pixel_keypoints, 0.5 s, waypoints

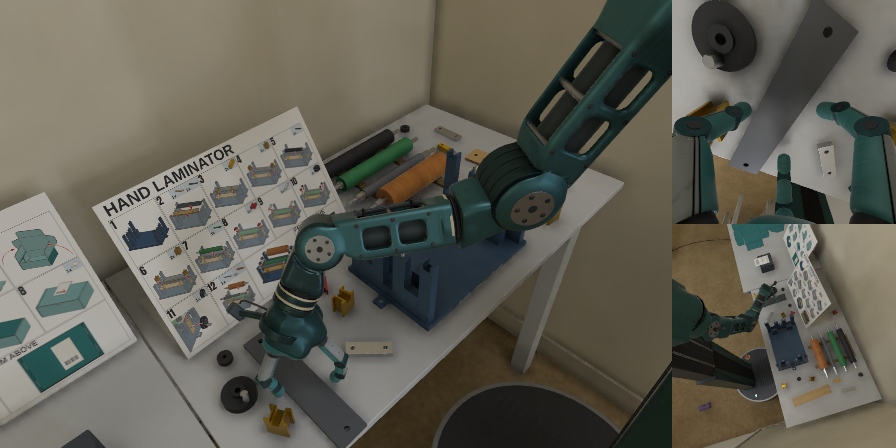R -51 229 746, 9 73 67, 73 -51 46, 86, tips 0 -51 153, 44 26 153, -44 26 153. Base. Camera 695, -7 -75 -66

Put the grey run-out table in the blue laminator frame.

R457661521443756520492692518t500500500i500500499m500500499
